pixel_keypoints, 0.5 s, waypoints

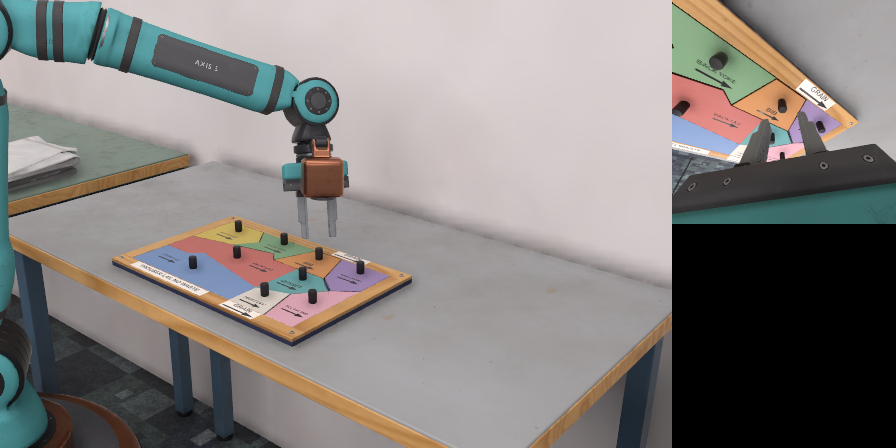R -31 12 1421, 6 100 4, 98 -7 17, 38. Camera 586, 0 -93 -36

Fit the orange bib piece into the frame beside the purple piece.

R476317472
